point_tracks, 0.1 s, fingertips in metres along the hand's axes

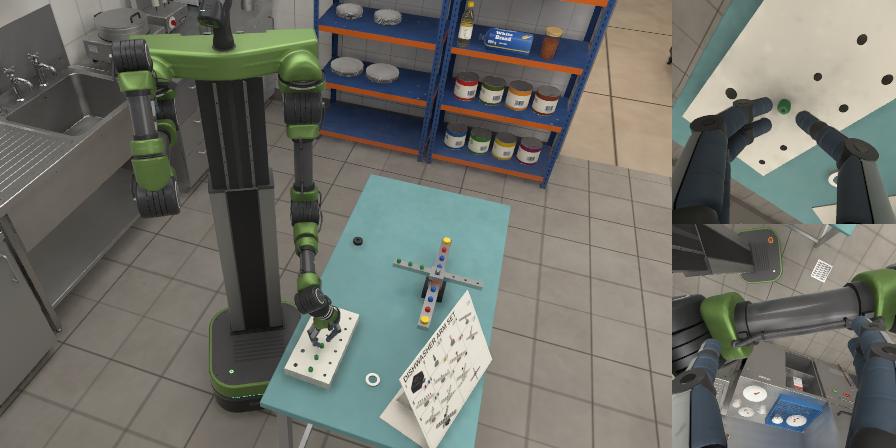R -493 -274 1448, -3 73 68, 16 67 -72, 126, tips 0 -75 146, 12 74 147, -12 74 147. L -44 394 1825, -13 75 65, 93 -13 34, 23, tips 0 21 145, 12 -20 147, -12 -19 146. Base. Camera 2451, 3 -74 -68
0: (142.9, 80.9, 1.367)
1: (154.5, 107.5, 1.501)
2: (150.1, 136.5, 1.395)
3 thumb: (0.000, -0.075, 0.146)
4 index: (0.012, 0.074, 0.147)
5 middle: (-0.012, 0.074, 0.147)
10: (326.2, 316.2, 1.747)
11: (327.9, 337.4, 1.832)
12: (316.0, 340.0, 1.818)
13 thumb: (0.000, 0.021, 0.145)
14 index: (0.012, -0.020, 0.147)
15 middle: (-0.012, -0.019, 0.146)
base: (0.000, 0.000, 0.000)

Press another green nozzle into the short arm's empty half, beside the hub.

0: (143.0, 80.8, 1.367)
1: (154.5, 107.4, 1.501)
2: (150.1, 136.4, 1.395)
10: (326.1, 319.8, 1.762)
11: (327.8, 341.0, 1.846)
12: (316.5, 343.5, 1.832)
13 thumb: (0.000, 0.019, 0.145)
14 index: (0.012, -0.017, 0.147)
15 middle: (-0.012, -0.018, 0.146)
